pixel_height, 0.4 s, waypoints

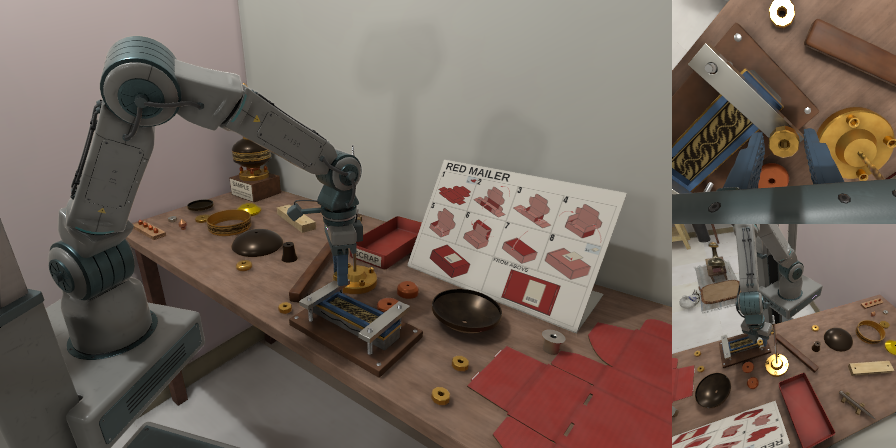R -4 445 758, 0 100 0, -16 0 99, 37. Base. Camera 528, -1 40 92, 100 3 0

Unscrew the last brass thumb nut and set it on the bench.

R339273082499596500500 B500500500
